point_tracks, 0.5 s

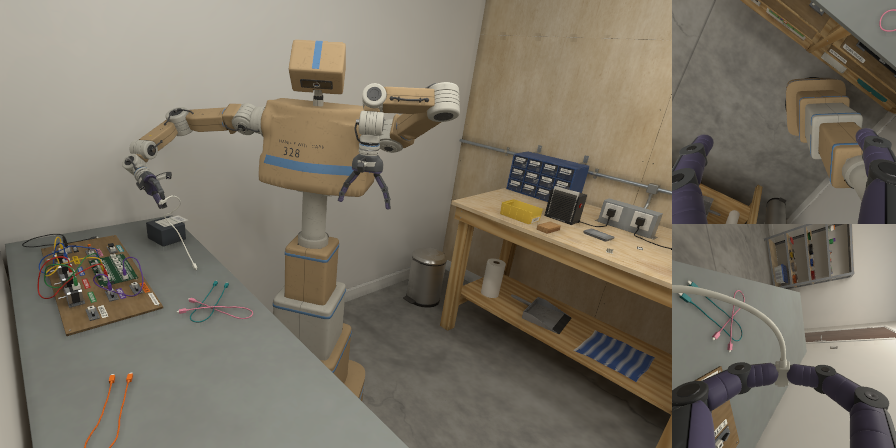R -584 -78 1475, 65 58 -49, 11 -71 -69, 6, tips 0 -13 130, 0 10 130. L 86 -70 1323, -6 92 38, -96 -17 25, 126, tips 0 75 146, 0 -74 147. Base. Camera 814, 6 -92 -38
0: (148.1, 181.3, 1.535)
1: (164.1, 203.0, 1.485)
2: (162.8, 197.2, 1.466)
3: (0.000, -0.013, 0.130)
4: (0.000, 0.010, 0.130)
10: (366.8, 161.8, 1.277)
11: (340.3, 196.6, 1.340)
12: (386.9, 203.9, 1.305)
13: (0.000, 0.075, 0.146)
14: (0.000, -0.074, 0.147)
base: (0.000, 0.000, 0.000)

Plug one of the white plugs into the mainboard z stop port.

0: (146.7, 193.4, 1.549)
1: (153.7, 215.1, 1.476)
2: (149.2, 212.1, 1.461)
3: (0.000, 0.001, 0.119)
4: (0.000, -0.014, 0.111)
10: (366.9, 161.8, 1.276)
11: (340.4, 196.5, 1.341)
12: (386.9, 203.9, 1.305)
